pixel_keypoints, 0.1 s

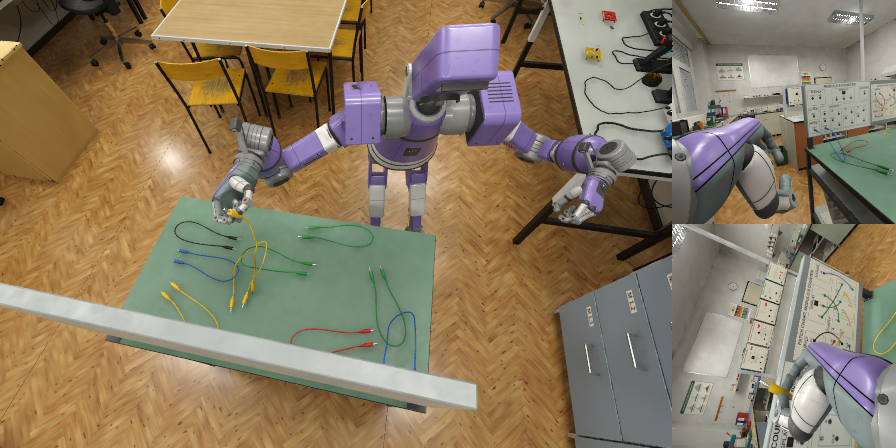R -195 -11 634, 43 69 -59, -80 59 11, 0, tips 19 36 106, 19 55 108, 6 45 63, -10 43 56. L 614 -20 886, -59 58 56, 20 -57 80, 10, tips 17 -29 106, 17 -65 108, 6 -44 74, -10 -40 66. Base. Camera 1018, -4 -49 -87

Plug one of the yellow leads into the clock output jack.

R389436500407485499397496500t503523485i505479483m500500500r500500500 L762447500715482504720493496i500500500m500501500r500500500 B500500500
